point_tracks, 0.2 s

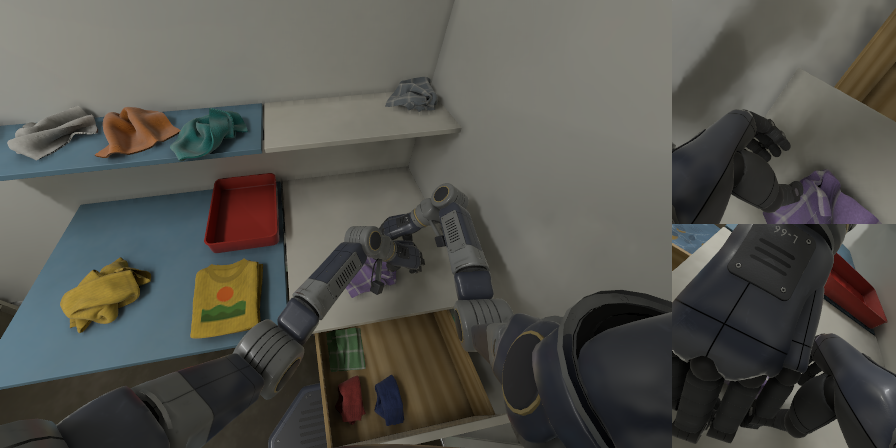R 178 75 803, 2 61 79, -100 -2 5, 40, tips 15 19 124, 21 74 125, 4 74 125, -12 75 121, -28 76 109. L 197 133 754, 10 41 90, -99 3 10, 40, tips 15 -19 125, 21 -74 125, 4 -74 125, -12 -75 122, -27 -76 109. Base. Head -10 52. Camera 1491, 0 -61 -79
0: (398.0, 223.6, 0.708)
1: (401.1, 247.0, 0.802)
2: (381.9, 246.5, 0.805)
3: (0.015, 0.019, 0.124)
4: (0.021, 0.074, 0.125)
5: (0.004, 0.074, 0.125)
6: (-0.012, 0.075, 0.121)
7: (-0.028, 0.076, 0.109)
10: (407.8, 256.0, 0.646)
11: (391.0, 268.1, 0.757)
12: (411.8, 267.9, 0.751)
13: (0.015, -0.019, 0.125)
14: (0.021, -0.074, 0.125)
15: (0.004, -0.074, 0.125)
16: (-0.012, -0.075, 0.122)
17: (-0.027, -0.076, 0.109)
base: (0.000, 0.000, 0.000)
head: (-0.174, 0.906)

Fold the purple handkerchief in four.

0: (399.4, 219.3, 0.696)
1: (402.4, 243.6, 0.789)
2: (382.9, 243.1, 0.792)
7: (-0.028, 0.077, 0.109)
10: (408.9, 252.7, 0.633)
11: (391.7, 265.6, 0.744)
12: (412.7, 265.4, 0.738)
15: (0.004, -0.075, 0.125)
16: (-0.013, -0.074, 0.122)
